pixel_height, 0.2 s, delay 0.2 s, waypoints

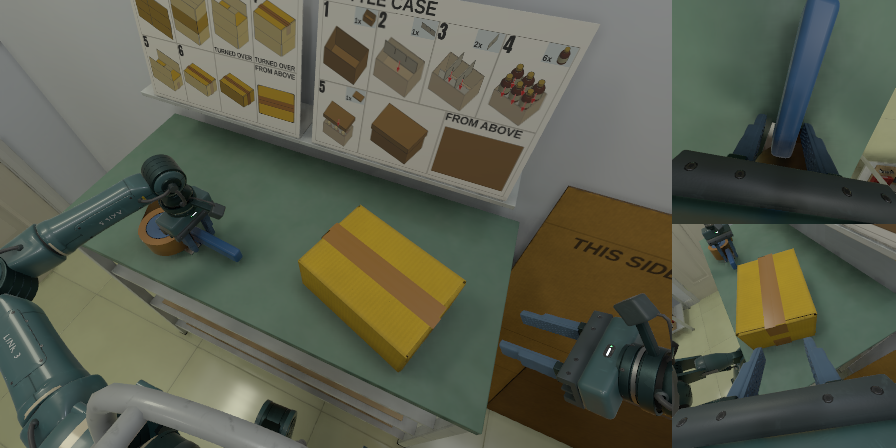R 256 488 149, -55 64 53, 70 1 71, 50. L -322 662 427, -1 100 -1, -49 -1 -87, 45. Base. Camera 679, -1 82 57, 100 1 0

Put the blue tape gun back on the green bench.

R520333192500499500500 L197231043499500499500 B499500500
